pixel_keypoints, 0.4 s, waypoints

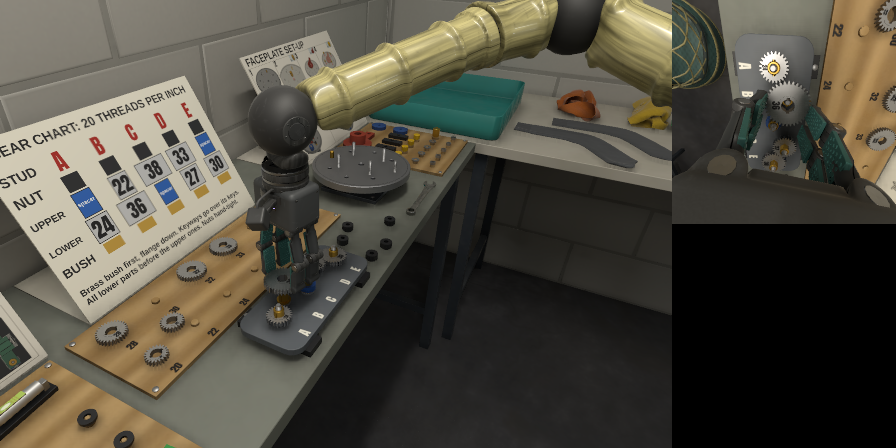R -70 66 707, -1 85 53, -74 -37 56, 51. Camera 509, 1 -85 -53

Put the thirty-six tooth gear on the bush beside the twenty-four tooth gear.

R451481518468593521441568512
